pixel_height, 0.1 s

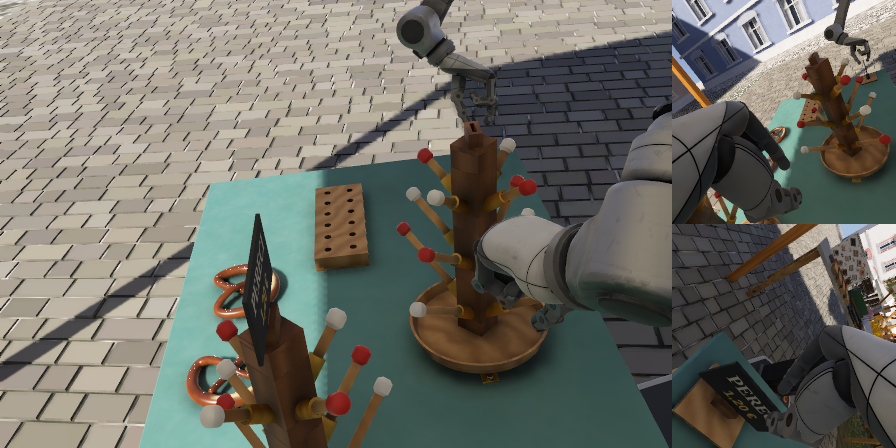R 222 655 1360, 1 91 -42, 100 0 2, 12, tips 15 31 134, 16 70 135, 7 47 80, -11 43 72. L 128 450 514, 0 96 29, 50 25 -83, 12, tips 15 -31 134, 16 -71 136, 7 -47 80, -11 -44 71. Base. Camera 772, -7 54 84, 99 13 0

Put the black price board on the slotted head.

R477121109500501500500t500500500i499500500m500500500r500500500 L525302322500500500501t500500500i500500500m500500500r500500500 B500500500
